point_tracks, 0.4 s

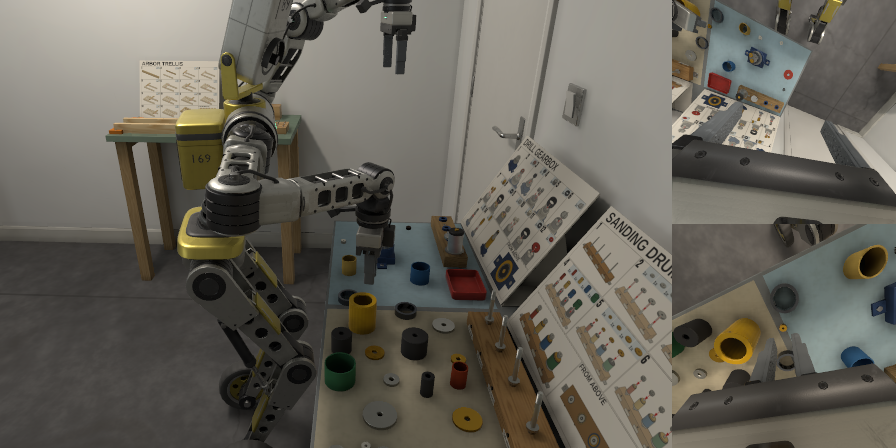R 72 105 1023, -1 90 44, 21 -43 88, 22. L 139 -382 1180, 0 90 43, -15 -42 89, 110. Base. Camera 613, 0 -90 -43
0: (371.6, 221.7, 0.970)
1: (367.8, 278.7, 1.004)
2: (370.7, 268.4, 1.041)
10: (395.2, 10.2, 1.128)
11: (386.0, 61.0, 1.238)
12: (399.6, 68.3, 1.122)
base: (0.000, 0.000, 0.000)

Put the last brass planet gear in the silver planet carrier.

0: (371.3, 229.6, 0.977)
1: (367.4, 286.1, 1.010)
2: (370.5, 275.8, 1.047)
10: (395.3, 10.2, 1.128)
11: (386.0, 61.0, 1.238)
12: (399.6, 68.3, 1.122)
